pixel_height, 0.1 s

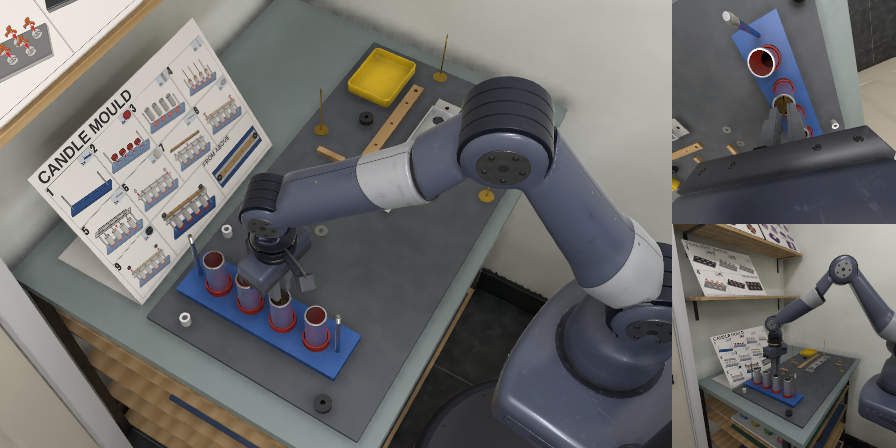R -79 1027 568, 0 100 0, -62 0 -78, 12. Base. Camera 1166, 1 83 56, 100 -1 0

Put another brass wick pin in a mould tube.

R280280157500501500500 B500500500
